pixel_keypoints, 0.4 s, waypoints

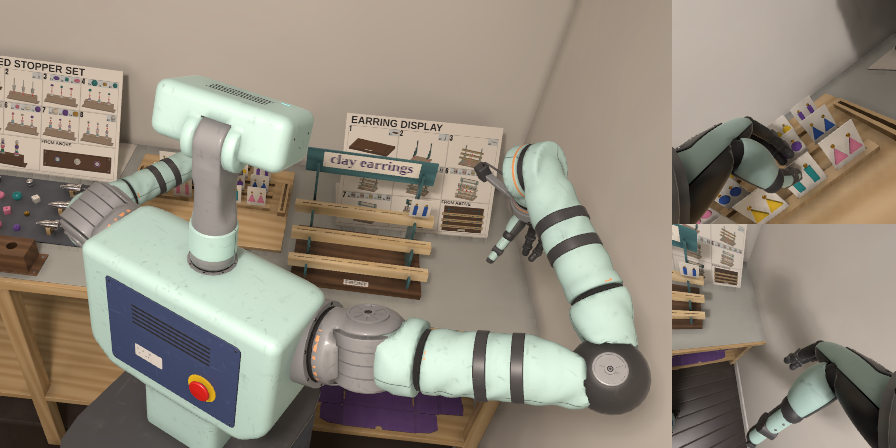R 289 52 1014, -34 79 51, 79 -6 61, 81, tips 13 -10 103, 18 89 104, 3 90 105. L -276 -108 1628, 10 68 72, -5 73 -68, 14, tips 13 -26 104, 17 -53 105, 3 -53 105. Base. Camera 1089, 11 -75 -65

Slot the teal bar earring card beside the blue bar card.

R710457500654549500691541500 L385391503395451502397434505t500500500m500499500 B500500500
